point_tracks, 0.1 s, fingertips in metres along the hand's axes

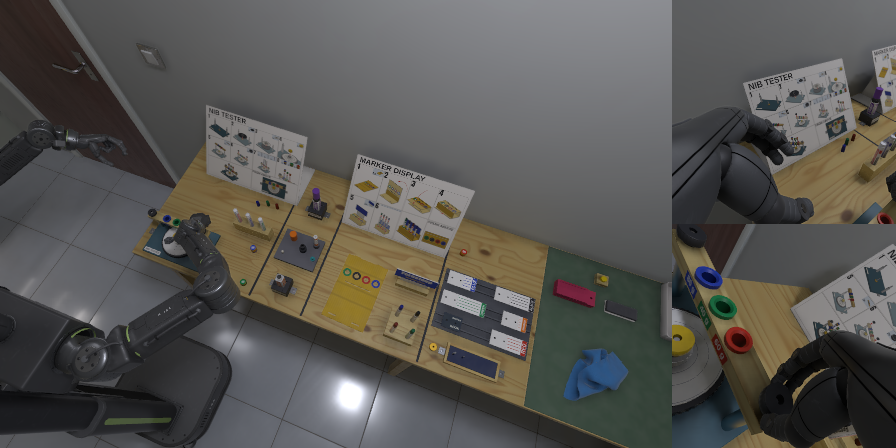R -485 23 1392, -1 44 90, -15 -89 44, 22, tips 12 21 104, 20 56 105, 6 55 105, -8 36 47, -18 35 43. L -712 -215 1256, 52 68 52, -58 73 -36, 41, tips 13 -13 105, 20 -66 106, 5 -66 105, -9 -34 55, -18 -32 50. Base. Camera 1382, 0 -44 -90
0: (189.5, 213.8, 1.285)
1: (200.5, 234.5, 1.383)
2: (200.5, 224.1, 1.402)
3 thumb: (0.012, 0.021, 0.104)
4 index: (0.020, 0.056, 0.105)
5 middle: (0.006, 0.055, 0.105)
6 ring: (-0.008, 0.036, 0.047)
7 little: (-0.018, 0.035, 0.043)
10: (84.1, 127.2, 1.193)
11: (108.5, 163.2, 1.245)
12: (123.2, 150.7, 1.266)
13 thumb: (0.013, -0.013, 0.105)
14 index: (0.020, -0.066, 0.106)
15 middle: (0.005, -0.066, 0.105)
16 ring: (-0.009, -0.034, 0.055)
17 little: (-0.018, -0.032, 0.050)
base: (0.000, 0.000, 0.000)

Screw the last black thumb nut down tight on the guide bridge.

0: (189.3, 214.2, 1.285)
1: (199.8, 232.9, 1.387)
2: (201.3, 226.1, 1.399)
3 thumb: (0.014, 0.041, 0.097)
4 index: (0.018, 0.042, 0.101)
5 middle: (0.005, 0.045, 0.101)
6 ring: (-0.009, 0.035, 0.047)
7 little: (-0.018, 0.034, 0.043)
10: (84.2, 127.2, 1.193)
11: (108.6, 163.2, 1.245)
12: (123.3, 150.7, 1.267)
13 thumb: (0.013, -0.012, 0.105)
14 index: (0.021, -0.066, 0.106)
